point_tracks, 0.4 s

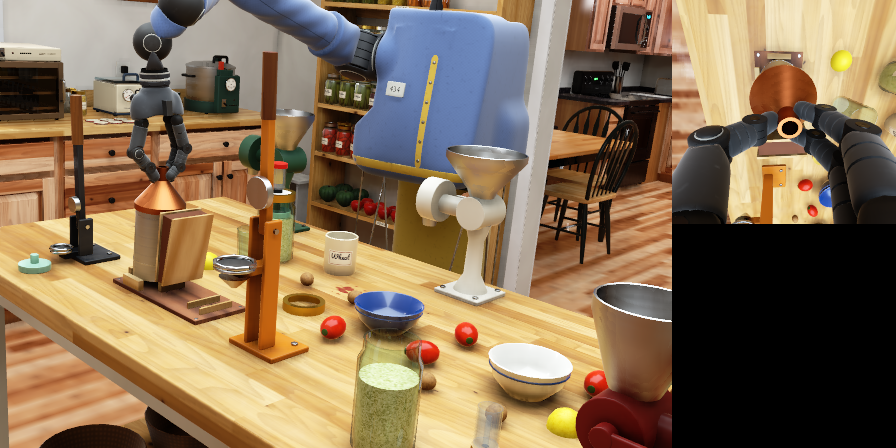R -365 -109 1628, 0 96 29, 73 -19 66, 11, tips 0 -16 175, 15 20 178, -15 14 177. Base. Camera 591, 8 -96 -25
0: (156.1, 113.1, 1.594)
1: (153.0, 171.7, 1.618)
2: (166.1, 169.5, 1.639)
3: (0.000, -0.016, 0.175)
4: (0.015, 0.020, 0.178)
5: (-0.015, 0.014, 0.177)
base: (0.000, 0.000, 0.000)

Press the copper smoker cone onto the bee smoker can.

0: (153.1, 112.0, 1.597)
1: (153.8, 170.4, 1.623)
2: (162.2, 168.9, 1.636)
3: (0.000, 0.009, 0.163)
4: (0.015, -0.005, 0.168)
5: (-0.015, -0.003, 0.169)
